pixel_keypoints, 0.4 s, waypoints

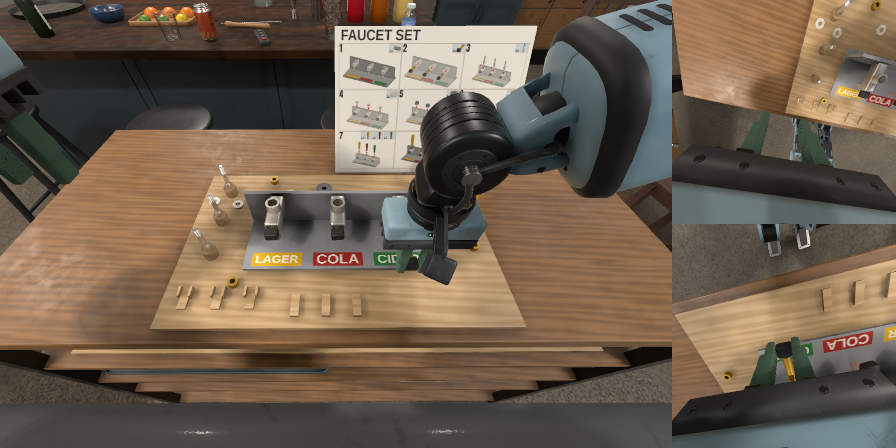R 114 60 403, 0 63 78, -100 1 0, 21. L -316 -57 285, 0 63 78, 100 0 0, 40. Base. Head 0 51. Camera 438, 0 -63 -78

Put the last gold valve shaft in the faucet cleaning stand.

R594469519580549515567549515 L101223501232419500176419500
